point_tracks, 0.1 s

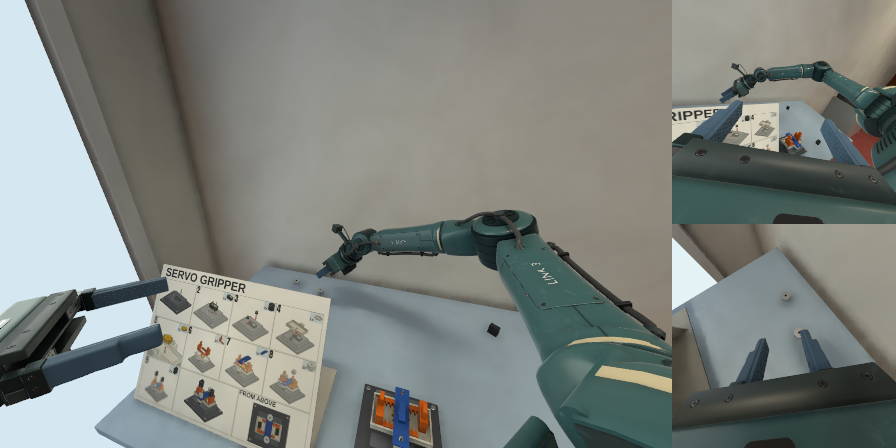R -34 152 733, -55 51 66, 61 -31 73, 46. L -220 100 269, 83 -15 53, 55 21 -81, 110. Base. Camera 1361, 0 -92 -39
0: (345.9, 254.2, 0.654)
1: (318.0, 274.1, 0.709)
2: (330.8, 264.9, 0.758)
10: (-14.8, 352.2, 0.205)
11: (144.6, 340.9, 0.217)
12: (156.5, 283.6, 0.321)
base: (0.000, 0.000, 0.000)

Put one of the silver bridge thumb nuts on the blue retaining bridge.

0: (340.1, 259.6, 0.681)
1: (314.7, 276.0, 0.747)
2: (328.8, 268.0, 0.790)
10: (-14.8, 352.1, 0.205)
11: (144.5, 340.8, 0.217)
12: (156.4, 283.5, 0.322)
